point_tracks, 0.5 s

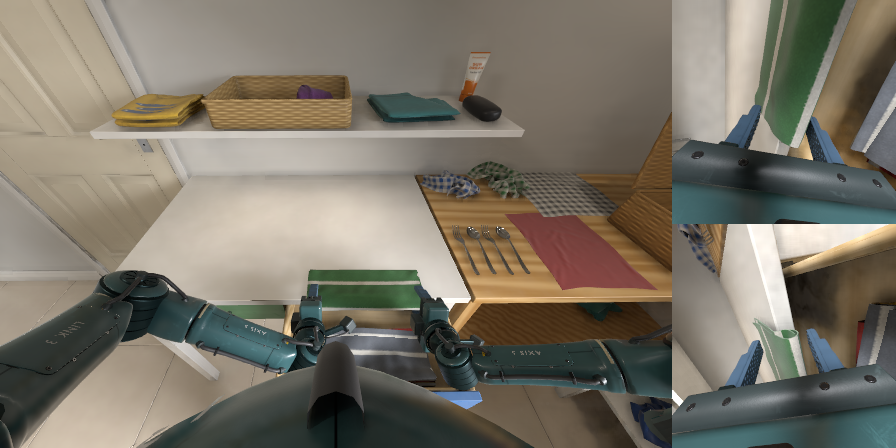R 219 206 636, 0 -23 97, 1 97 23, 60. L -57 203 638, -2 -23 97, 1 97 23, 60. Base. Head 0 43. Camera 1403, 0 -73 -68
0: (435.6, 330.5, 0.519)
1: (418.3, 286.7, 0.626)
2: (416.1, 313.6, 0.645)
10: (309.8, 328.5, 0.521)
11: (314.0, 312.2, 0.647)
12: (313.1, 285.2, 0.628)
base: (0.000, 0.000, 0.000)
head: (0.000, 0.750)

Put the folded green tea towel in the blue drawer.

0: (437.8, 330.7, 0.509)
1: (419.3, 288.9, 0.619)
2: (417.5, 311.4, 0.633)
10: (309.2, 329.9, 0.511)
11: (313.8, 310.6, 0.635)
12: (312.9, 288.2, 0.620)
head: (0.002, 0.748)
